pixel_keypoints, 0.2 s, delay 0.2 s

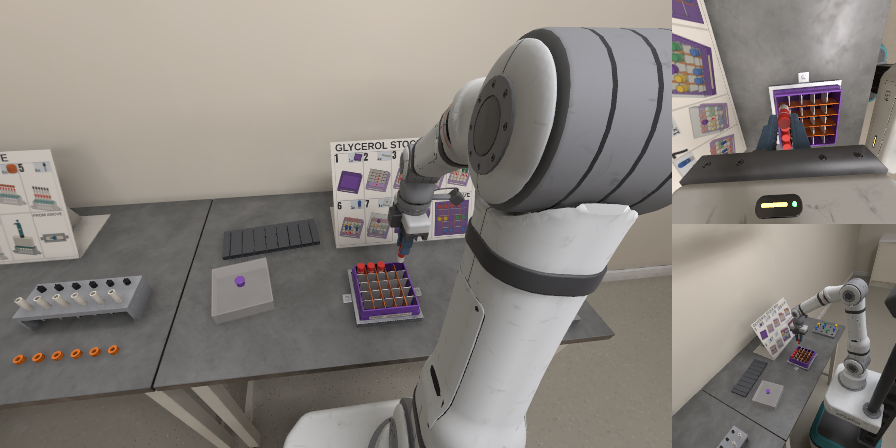R 160 52 689, 0 73 68, 11 68 -73, 18. Base. Camera 1439, 0 -73 -68

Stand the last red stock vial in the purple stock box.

R565477508556527503558542511
